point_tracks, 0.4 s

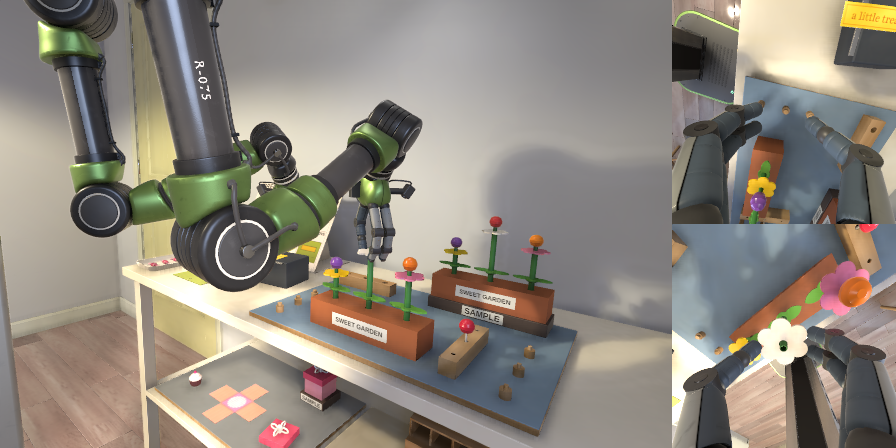R 66 49 738, -3 99 16, 33 16 -93, 49, tips 0 -34 146, 12 33 147, -12 32 147. L -122 41 900, -10 98 20, 51 -12 85, 47, tips 0 33 145, 12 -31 147, -12 -32 147. Camera 1114, 3 -99 -16
0: (371.7, 186.4, 0.719)
1: (361.9, 244.3, 0.770)
2: (376.8, 252.1, 0.706)
3: (0.000, -0.034, 0.146)
4: (0.012, 0.033, 0.147)
5: (-0.012, 0.032, 0.147)
10: (287.2, 190.1, 0.876)
11: (292.2, 237.8, 0.929)
12: (274.5, 242.4, 0.872)
13: (0.000, 0.033, 0.145)
14: (0.012, -0.031, 0.147)
15: (-0.012, -0.032, 0.147)

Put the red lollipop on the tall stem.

0: (382.0, 171.5, 0.708)
1: (370.0, 230.8, 0.763)
2: (387.5, 238.5, 0.690)
3: (0.000, -0.038, 0.145)
4: (0.012, 0.037, 0.146)
5: (-0.012, 0.038, 0.147)
10: (287.2, 190.1, 0.876)
11: (292.3, 237.8, 0.929)
12: (274.5, 242.4, 0.872)
